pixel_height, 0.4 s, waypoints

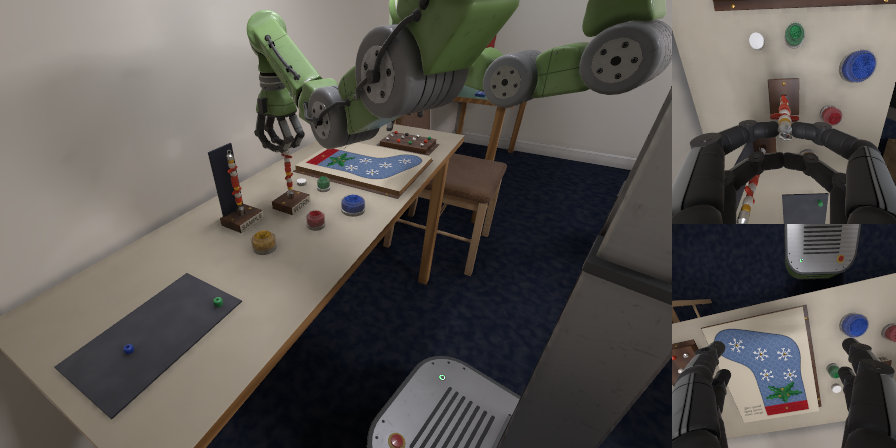R 167 289 948, 0 100 0, -67 0 -74, 126, tips 18 -74 147, 18 74 147, -18 74 147, -18 -74 147. L -144 327 827, 0 100 -1, 82 0 -57, 9, tips 18 13 130, 18 -12 130, -18 -6 129, -18 6 130. Base. Camera 495, -1 55 83, 100 2 0

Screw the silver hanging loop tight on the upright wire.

R399117206 L277148168500600500491t500493496i500511494m500510494r500490494 B500500500
